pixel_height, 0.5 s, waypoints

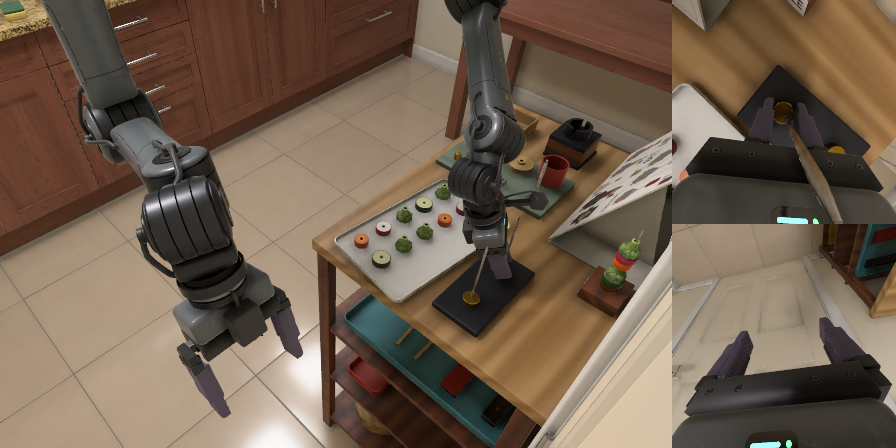R -89 527 287, 23 94 -24, 72 0 69, 94. L 318 722 617, 42 90 -10, -26 1 -97, 30. Base. Camera 760, 0 71 71, 100 0 0

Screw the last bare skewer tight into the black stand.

R256372233 L502264038500565501470 B500500500
